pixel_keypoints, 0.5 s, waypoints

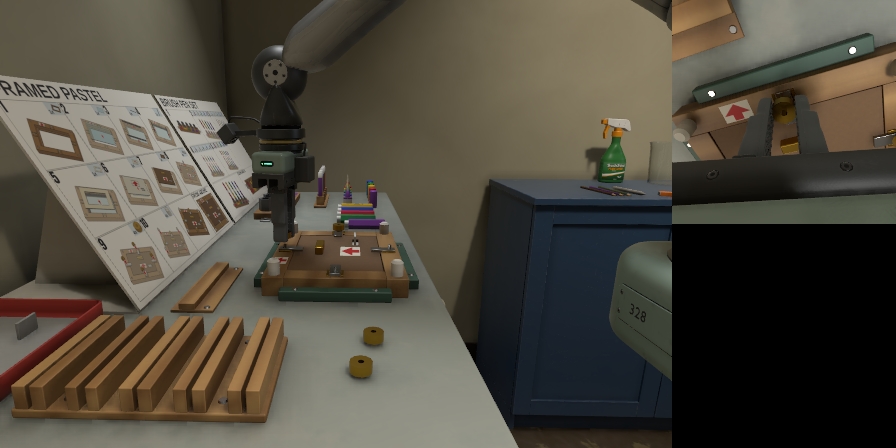R -78 11 653, 0 97 23, 24 -23 94, 18. Base. Camera 219, 0 -97 -23

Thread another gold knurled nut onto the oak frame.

R445399504445521518451516490 B500501500
